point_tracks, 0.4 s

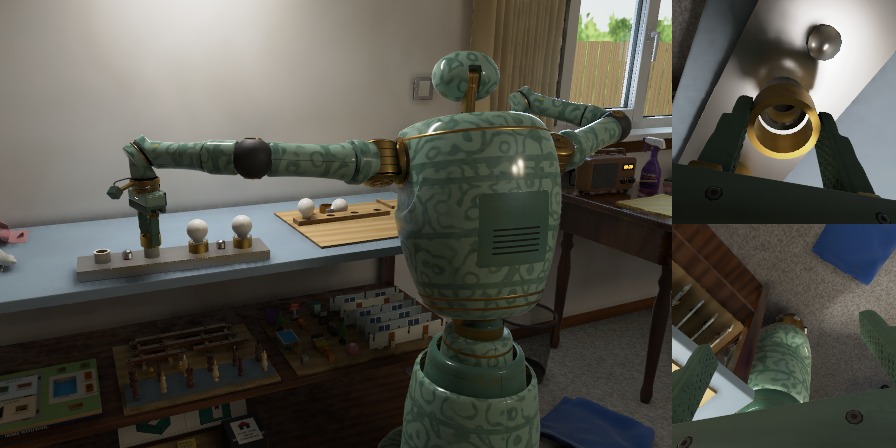R 594 -193 1927, -2 96 28, 100 3 -5, 110. L -461 34 1448, -1 95 30, -65 -23 72, 47. Base. Camera 522, 1 -96 -28
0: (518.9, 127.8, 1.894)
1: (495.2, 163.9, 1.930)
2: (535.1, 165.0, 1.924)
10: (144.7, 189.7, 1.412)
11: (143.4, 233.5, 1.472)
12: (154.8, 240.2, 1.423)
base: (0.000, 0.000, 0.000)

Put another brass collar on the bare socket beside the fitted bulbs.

0: (518.8, 127.9, 1.894)
1: (495.1, 163.9, 1.931)
2: (535.1, 165.0, 1.924)
10: (145.0, 194.0, 1.415)
11: (144.5, 238.0, 1.471)
12: (154.3, 243.9, 1.429)
